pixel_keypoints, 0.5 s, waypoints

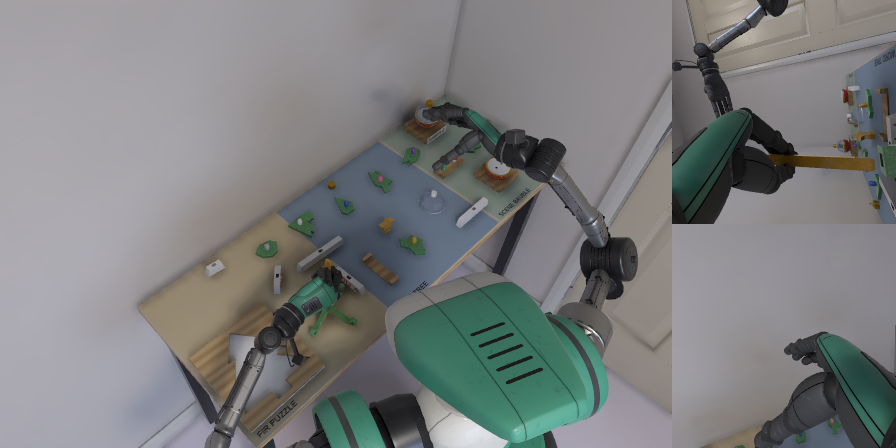R 197 -171 1107, -85 24 47, -10 -95 31, 96, tips 15 -12 123, 21 106 124, 4 106 125, -13 107 122, -28 104 102. L -20 114 1277, 11 -59 80, -91 26 32, 0, tips 14 -41 124, 24 -50 126, 6 -49 122, -10 -43 55, -22 -42 50. Base. Camera 1235, 0 -63 -78

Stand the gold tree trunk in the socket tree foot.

R654343500 L483628504487575504494571503t504483494i496512495m499502498r500501500l501500500 B500500500
